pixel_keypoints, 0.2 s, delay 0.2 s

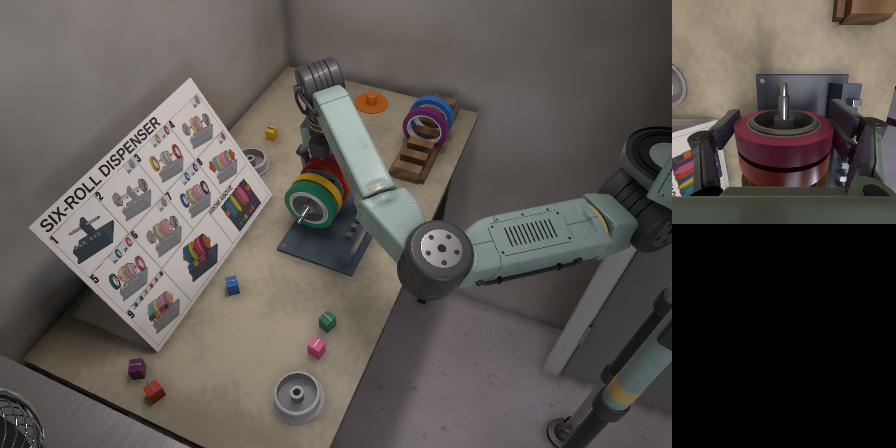R -7 -105 1131, 8 54 84, 91 30 -28, 103. Base. Camera 864, -1 -67 -74

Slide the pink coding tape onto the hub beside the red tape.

R490363500466409502526436498 B500500500
